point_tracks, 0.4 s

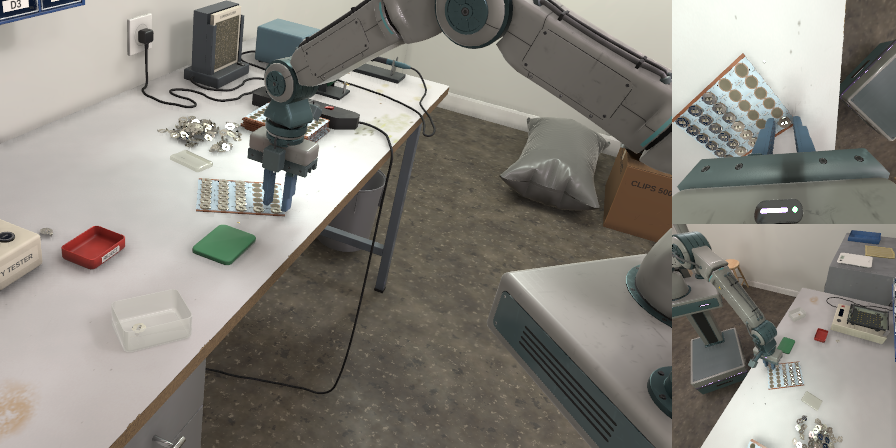R -103 -42 1206, -15 85 51, 90 32 -28, 25. Camera 1356, 14 -85 -51
0: (283.9, 137.5, 1.145)
1: (265.4, 195.5, 1.212)
2: (287.8, 203.5, 1.199)

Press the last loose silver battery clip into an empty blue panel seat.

0: (276.2, 107.8, 1.079)
1: (255.4, 172.7, 1.139)
2: (282.1, 177.3, 1.139)
